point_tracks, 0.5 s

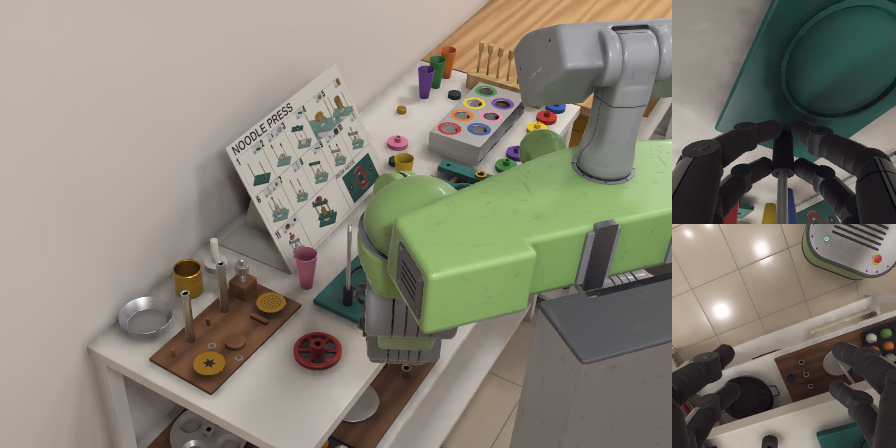R 359 71 1688, -1 79 62, -78 38 -50, 79, tips 18 -48 146, 18 48 147, -18 48 147, -18 -48 147. L 115 58 1820, 0 45 89, -100 -6 3, 7, tips 18 13 145, 18 -10 145, -18 -16 146, -18 16 146. Base. Camera 1216, 1 -79 -62
0: (530.1, 210.2, 1.613)
1: (537.8, 249.5, 1.712)
2: (503.2, 270.1, 1.663)
3: (0.018, -0.048, 0.146)
4: (0.018, 0.048, 0.147)
5: (-0.018, 0.048, 0.147)
6: (-0.018, -0.048, 0.147)
10: (393.6, 225.0, 1.713)
11: (383.8, 250.4, 1.821)
12: (397.0, 251.2, 1.820)
13: (0.018, 0.013, 0.145)
14: (0.018, -0.010, 0.145)
15: (-0.018, -0.016, 0.146)
16: (-0.018, 0.016, 0.146)
base: (0.000, 0.000, 0.000)

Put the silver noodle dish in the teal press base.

0: (530.1, 210.2, 1.613)
1: (537.9, 249.4, 1.712)
2: (503.1, 270.2, 1.663)
10: (393.5, 224.9, 1.713)
11: (378.8, 250.0, 1.821)
12: (401.9, 251.3, 1.820)
13: (0.018, 0.021, 0.146)
14: (0.018, -0.021, 0.146)
15: (-0.018, -0.023, 0.147)
16: (-0.018, 0.023, 0.147)
